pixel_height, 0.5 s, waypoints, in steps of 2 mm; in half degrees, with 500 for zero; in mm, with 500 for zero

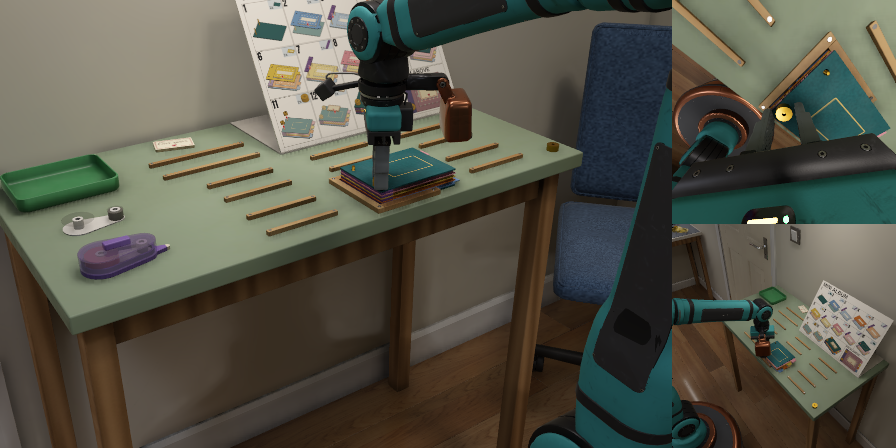R 66 495 1110, 0 100 0, -2 0 100, 30. Camera 1340, 0 46 89, 100 0 0

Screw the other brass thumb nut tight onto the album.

R407153435500467500506
